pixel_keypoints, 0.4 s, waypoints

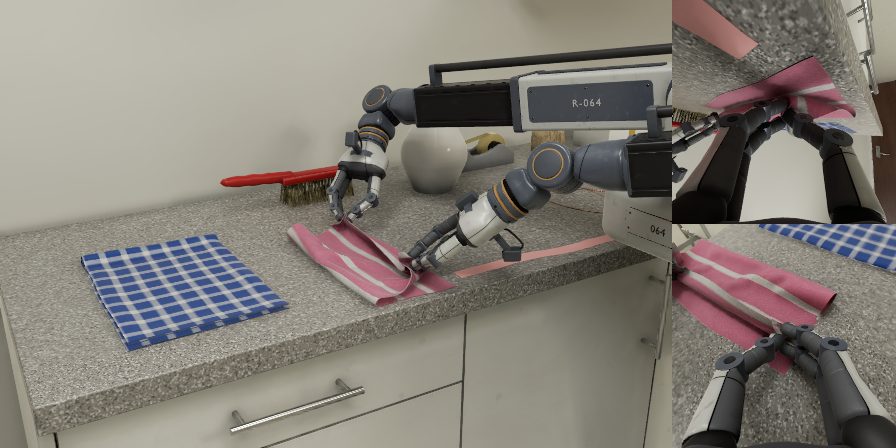R 17 -14 1336, -31 85 -43, -90 -11 42, 0, tips 0 -7 146, 12 4 148, -12 1 145. L 127 54 1138, -71 53 47, -27 41 -87, 0, tips 0 8 146, 12 -5 147, -12 -5 147. Camera 1390, -3 -94 -35

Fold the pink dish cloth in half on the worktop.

R528404500521488496496485504t500483500i500519499m500521501 L646489500580563489586542510t500516499i500483500m500483500
